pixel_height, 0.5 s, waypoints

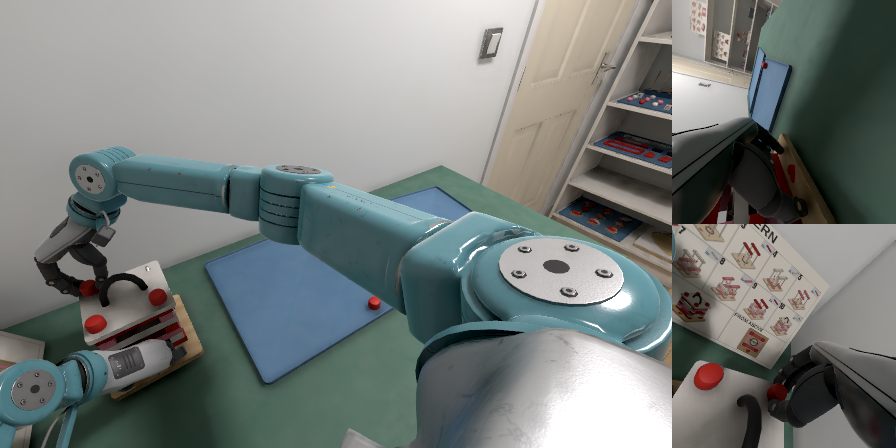R -424 416 378, 1 100 0, -98 1 -20, 18, tips 14 30 123, 24 64 125, 6 63 124. L -313 536 298, -28 86 43, -82 2 -58, 47, tips 10 -5 123, 13 -89 125, 6 -43 73. Base. Head -59 37. Camera 559, 0 60 80, 100 0 0

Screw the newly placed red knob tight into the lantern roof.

R087284142501602500485t502510497i499494498m500496499 L156370013498500500499t506499501i503502500m500500499 B500500500 E501500
